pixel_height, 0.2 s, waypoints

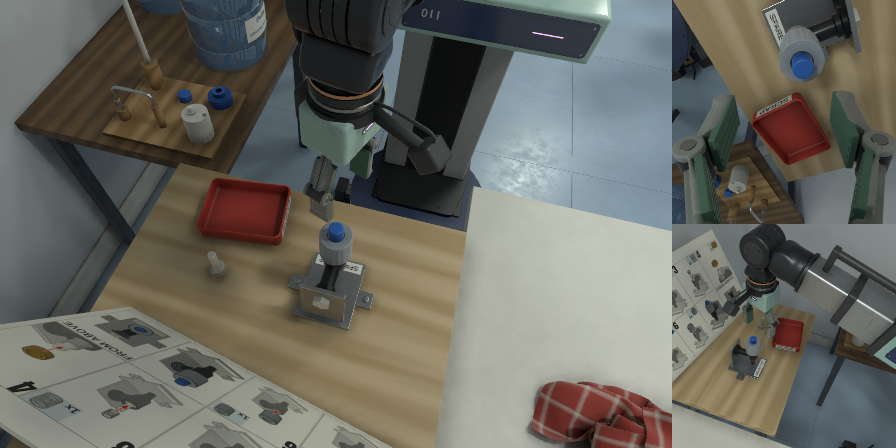R 13 411 309, 1 100 0, -58 0 -81, 63. Camera 617, 1 84 54, 100 -2 0

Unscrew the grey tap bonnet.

R336211179501563501495
